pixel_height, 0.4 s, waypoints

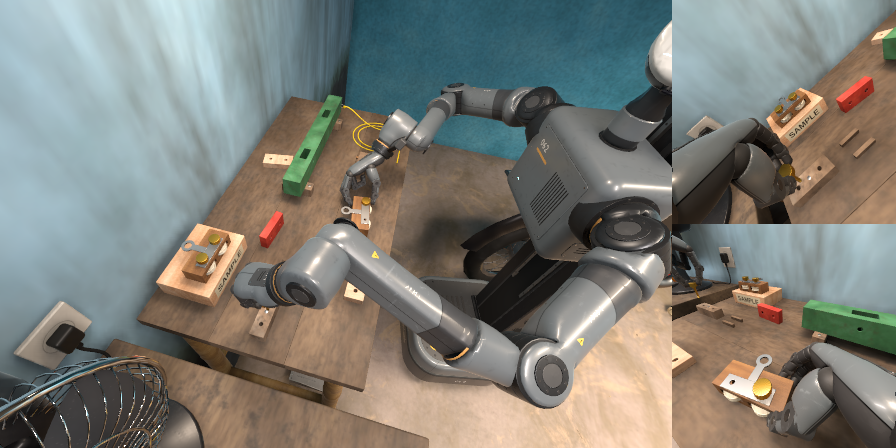R 113 646 605, 10 82 -57, -99 15 3, 43, tips 16 17 123, 26 77 124, 6 77 125, -13 42 57. L -97 559 259, -1 100 0, 93 1 -37, 15, tips 17 -32 123, 25 -63 124, 6 -64 124, -13 -42 56. Base. Camera 674, 5 78 62, 100 -6 0

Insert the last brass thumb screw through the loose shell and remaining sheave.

R361199029500500500485t502523495i499488498m500487497r500500500 L316248124500510500485t502480493i499511496m500510496r500500500 B500500500
